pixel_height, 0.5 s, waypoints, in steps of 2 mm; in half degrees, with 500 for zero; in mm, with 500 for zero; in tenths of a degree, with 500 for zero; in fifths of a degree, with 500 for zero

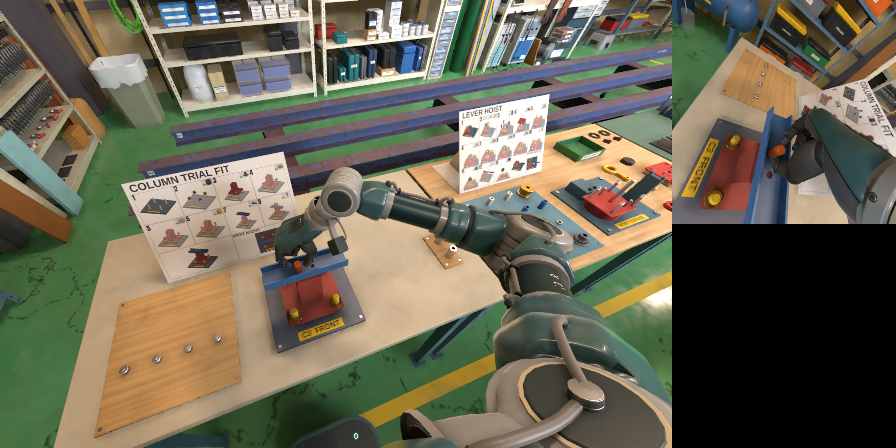R -90 508 318, 0 100 -2, -100 0 -9, 13, tips 15 27 124, 15 66 125, 7 43 74, -10 40 65, -21 39 60. Base. Head -20 49. Camera 1558, 0 76 65, 100 0 0

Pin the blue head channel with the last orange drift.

R330241540500505500504t500498500i500502500m500500500r500501501l500500500
